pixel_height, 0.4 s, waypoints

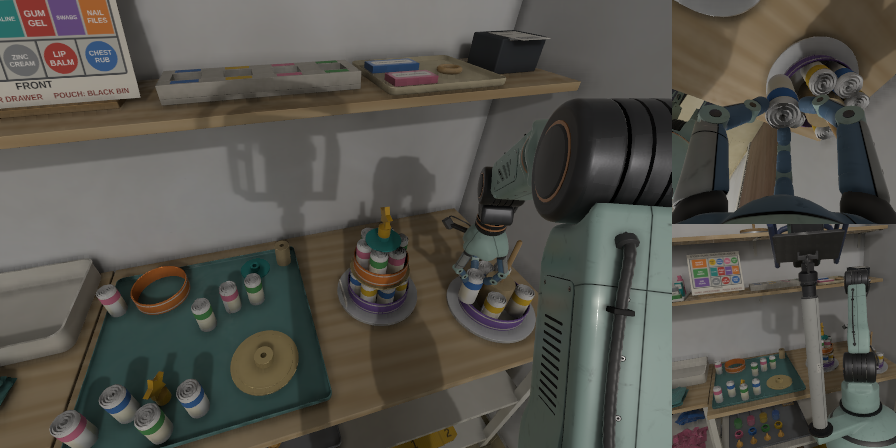R 336 565 513, 9 100 3, 95 -9 28, 38, tips 0 -27 146, 23 14 146, -23 13 146. Base. Camera 730, 0 63 78, 100 0 0

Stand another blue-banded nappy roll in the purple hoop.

R481274151501500499486t500509497i489493495m511494496 B500501500
